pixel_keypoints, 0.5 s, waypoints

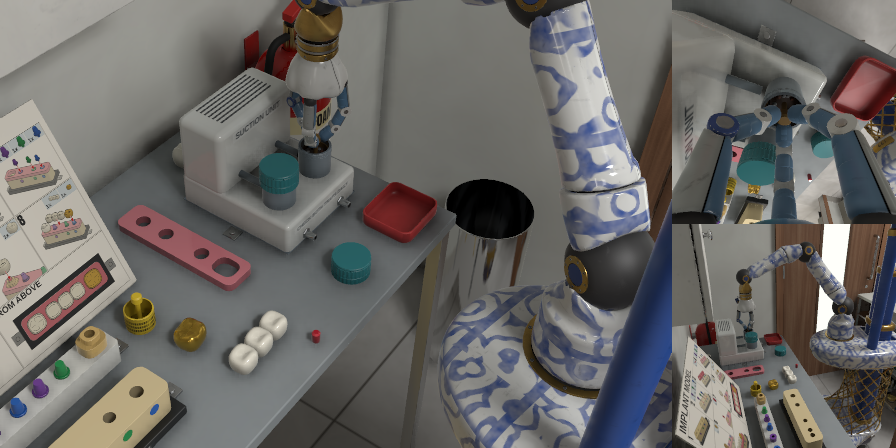R -32 -139 1441, -3 73 69, 73 49 -48, 9, tips 0 -12 146, 11 6 146, -11 6 146. Base. Camera 1024, 3 -72 -69

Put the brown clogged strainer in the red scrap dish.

R502221464495319465504329467t500509495i489494494m512493493 B500500500
